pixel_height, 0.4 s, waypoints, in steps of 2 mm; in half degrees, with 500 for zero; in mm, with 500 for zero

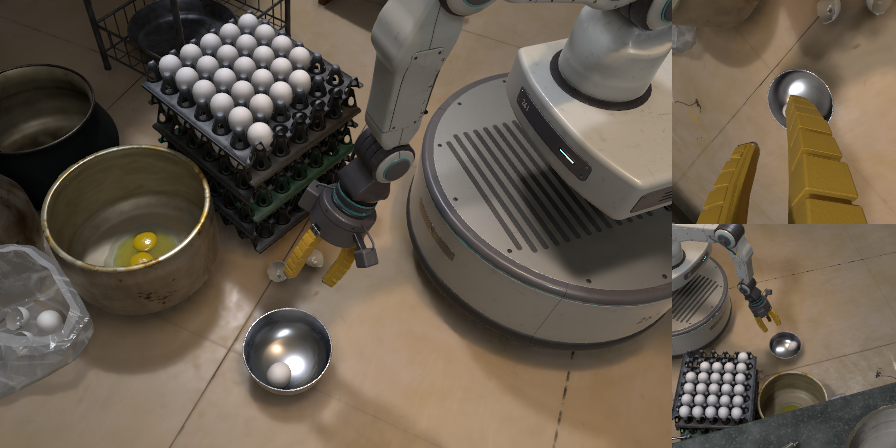R 5 772 487, -39 90 -19, 72 43 54, 53. Camera 1012, 5 80 60, 100 -6 0

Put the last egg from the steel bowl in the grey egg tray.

R295340048489517492499
